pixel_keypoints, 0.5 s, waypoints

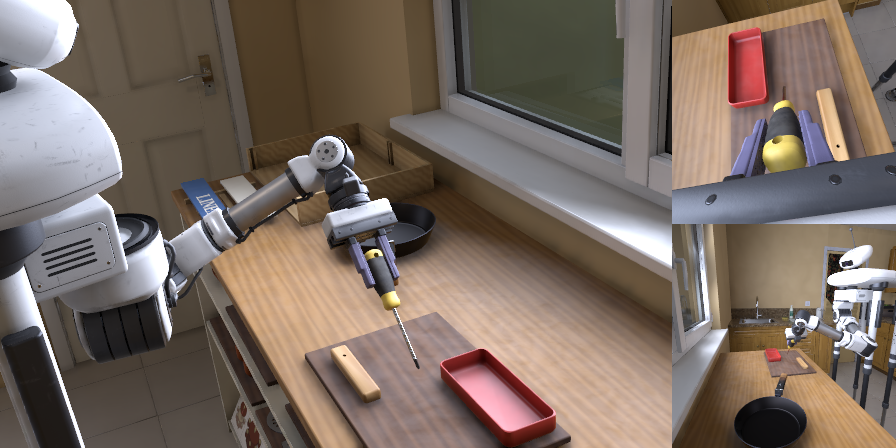R 72 84 1267, 35 88 -32, -91 25 -32, 33. Base. Camera 760, -12 -91 -40

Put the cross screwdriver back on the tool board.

R520557543561639527535651530 B500500500
